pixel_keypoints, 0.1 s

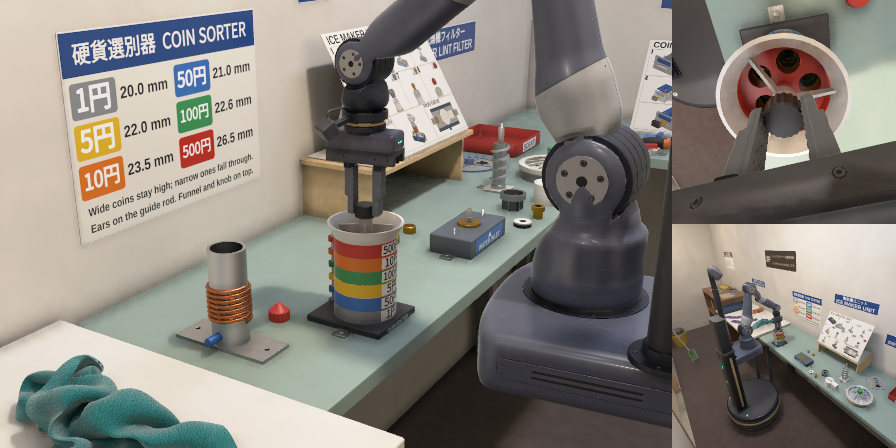R 45 -28 1277, 2 95 33, -90 -13 41, 30. Base. Camera 586, -1 -94 -33

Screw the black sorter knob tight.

R528359500549476496507468504 B500500500
